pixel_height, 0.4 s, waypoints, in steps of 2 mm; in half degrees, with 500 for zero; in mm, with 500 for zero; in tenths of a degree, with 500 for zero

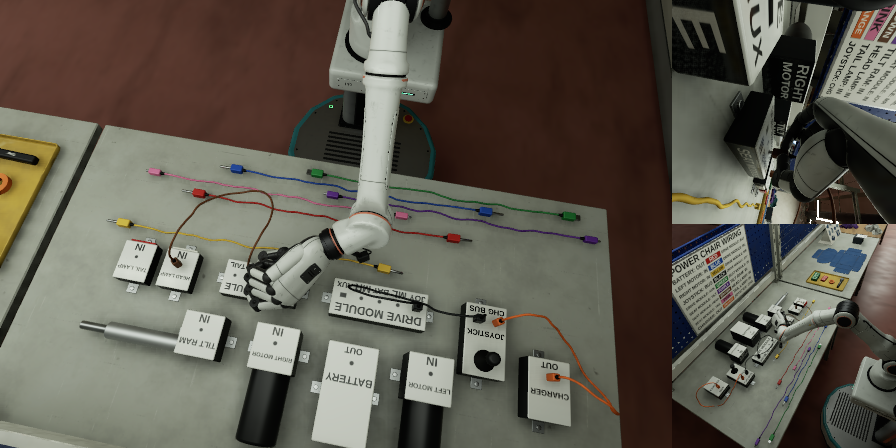R -177 877 234, -86 46 23, -32 -11 -94, 0, tips 24 52 154, 27 82 156, 9 64 89, -14 61 79, -31 59 72. Base. Camera 1790, 1 93 37, 100 -1 0

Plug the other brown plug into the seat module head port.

R249274454499500500499t503515492i502485492m500500500r500500500l501500500 B500500500
